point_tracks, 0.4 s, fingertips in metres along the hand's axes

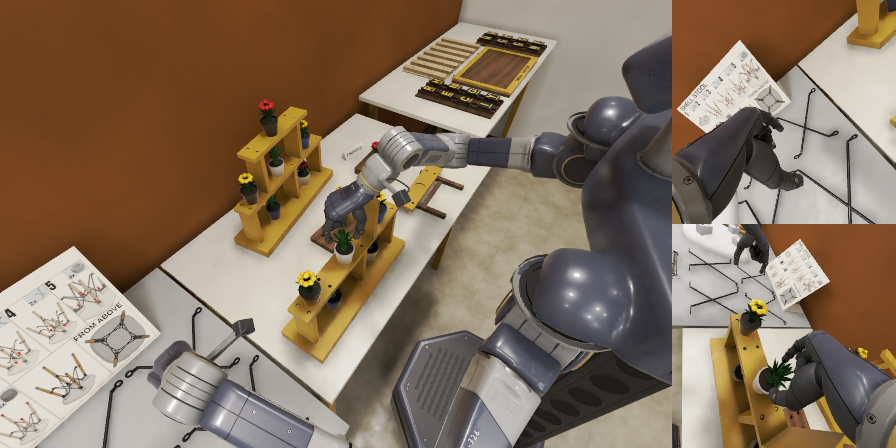R 16 29 772, -1 72 69, -98 14 -16, 30, tips 15 16 124, 15 77 126, 6 44 66, -10 42 59, -22 40 54. L -256 283 630, 2 67 75, 79 44 -42, 52, tips 15 -1 124, 15 -92 125, 6 -44 74, -10 -40 66, -22 -39 60. Base. Camera 846, -2 -67 -74
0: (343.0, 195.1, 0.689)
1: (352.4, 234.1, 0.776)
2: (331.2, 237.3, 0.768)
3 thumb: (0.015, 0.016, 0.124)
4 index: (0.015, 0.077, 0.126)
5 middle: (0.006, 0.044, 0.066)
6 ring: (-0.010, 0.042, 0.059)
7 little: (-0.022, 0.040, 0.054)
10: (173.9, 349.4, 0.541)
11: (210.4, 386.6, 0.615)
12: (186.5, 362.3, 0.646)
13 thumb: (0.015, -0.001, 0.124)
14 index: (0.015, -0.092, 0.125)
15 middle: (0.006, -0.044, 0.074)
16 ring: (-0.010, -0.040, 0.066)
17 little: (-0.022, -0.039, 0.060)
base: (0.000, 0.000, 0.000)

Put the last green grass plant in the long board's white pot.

0: (343.0, 195.0, 0.689)
1: (353.7, 233.9, 0.777)
2: (329.9, 237.5, 0.768)
3 thumb: (0.015, 0.011, 0.124)
4 index: (0.015, 0.082, 0.125)
5 middle: (0.007, 0.044, 0.066)
6 ring: (-0.010, 0.042, 0.058)
7 little: (-0.021, 0.040, 0.054)
10: (173.9, 349.2, 0.541)
11: (210.4, 386.5, 0.615)
12: (186.5, 362.1, 0.646)
17 little: (-0.021, -0.039, 0.060)
